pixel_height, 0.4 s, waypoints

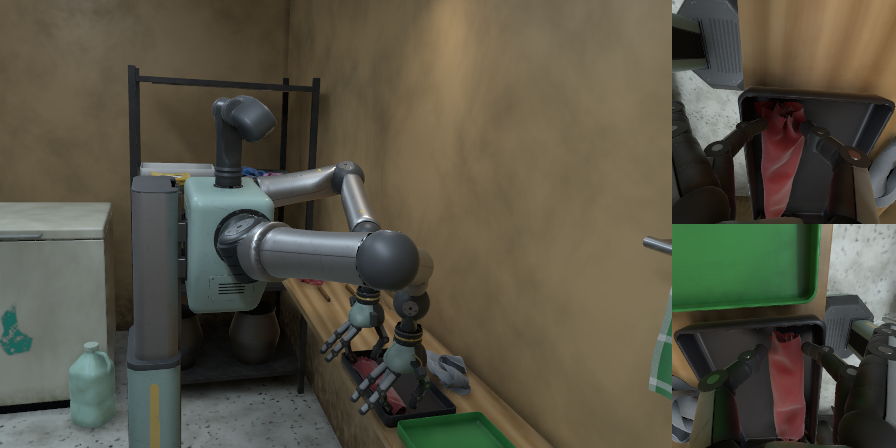R 183 654 1121, 0 100 0, -95 0 -31, 38, tips 0 -28 145, 23 100 132, 0 28 146, -23 102 129. L 112 655 1346, 1 100 -1, 95 -1 30, 36, tips 0 27 145, 23 -103 129, 0 -26 147, -23 -103 129. Base. Camera 691, 1 23 97, 100 -6 0

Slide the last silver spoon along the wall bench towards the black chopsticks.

R408371106500500500499t500500500i500504496m500499500r500500500 L367325105501500500501t500500500i500500500m500499500r500500500 B500500500
